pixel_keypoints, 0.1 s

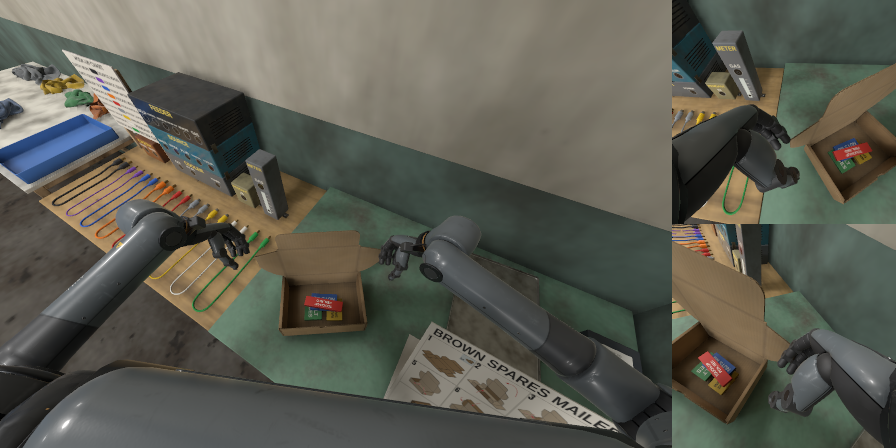R 141 117 650, -30 79 53, -16 -59 79, 38, tips 17 19 123, 26 74 125, 6 74 125, -15 74 121. L -252 85 624, 41 78 47, -7 54 -84, 38, tips 17 -20 123, 26 -74 125, 6 -74 124, -15 -74 121. Base. Camera 1589, 0 -60 -80

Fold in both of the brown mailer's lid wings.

R579484512561549499554532492t500500500i500500500r500500499 L372493502396560497406536507t500500500i500501500m500500500r500500500 B500500500
